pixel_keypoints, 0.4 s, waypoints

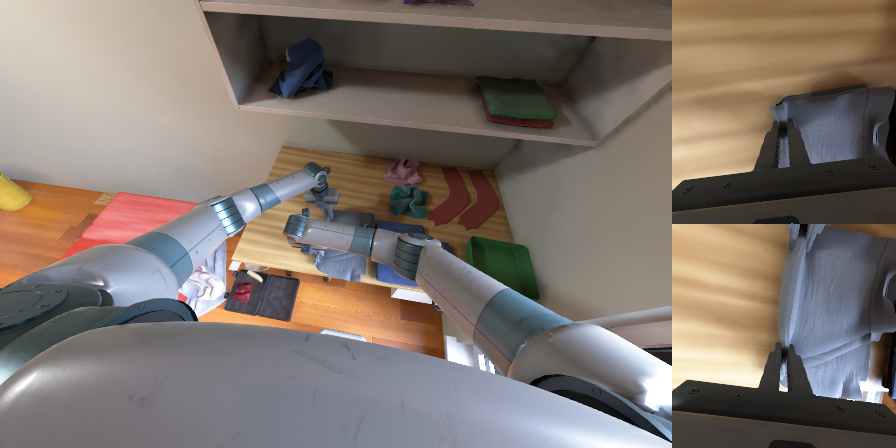R -66 113 895, 19 39 90, 97 8 -23, 10. L -32 -38 989, 16 50 85, 97 7 -23, 12. Base. Head 10 58. Camera 1642, 0 -53 -85

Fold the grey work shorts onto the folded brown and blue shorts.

R480526476486539479490540482 L491459479498483485494482482 B500500500
